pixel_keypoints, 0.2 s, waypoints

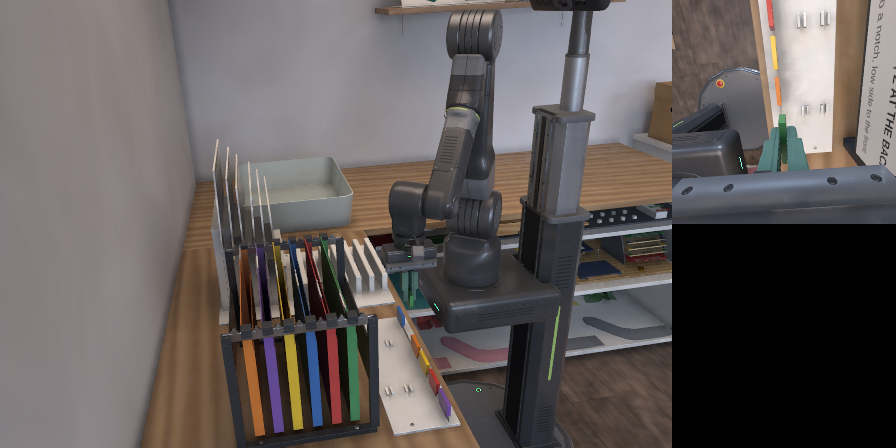R 161 156 1210, 5 92 39, -99 11 -13, 7. Base. Camera 766, -5 -92 -40

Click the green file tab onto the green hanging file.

R571475444576552446567555446 B500500500
